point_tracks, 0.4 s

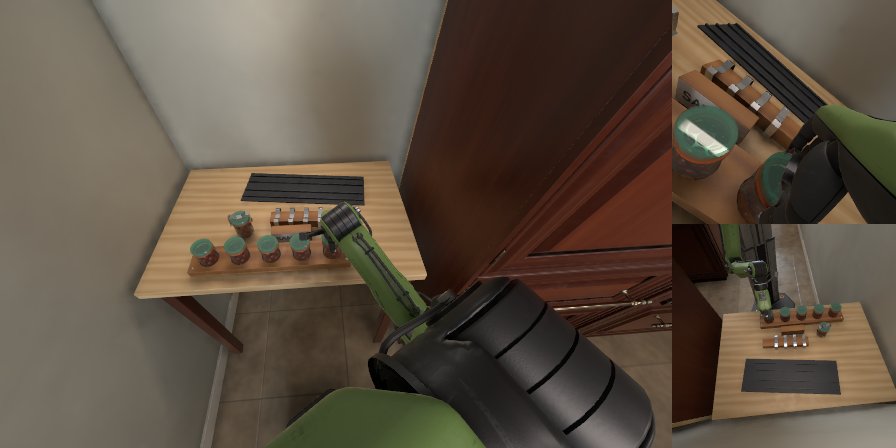R -17 42 745, 1 64 77, -13 -76 63, 40, tips 15 9 124, 14 83 125, 6 45 63, -10 43 56. Base. Camera 698, 0 -64 -77
0: (328.1, 209.9, 0.653)
1: (330.7, 245.6, 0.726)
2: (328.3, 229.4, 0.764)
3: (0.015, 0.009, 0.124)
4: (0.014, 0.083, 0.125)
5: (0.006, 0.045, 0.063)
6: (-0.010, 0.043, 0.056)
base: (0.000, 0.000, 0.000)

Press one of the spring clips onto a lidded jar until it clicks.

0: (327.9, 209.2, 0.650)
1: (330.2, 243.1, 0.728)
2: (328.4, 231.0, 0.756)
3: (0.016, 0.044, 0.117)
4: (0.018, 0.048, 0.117)
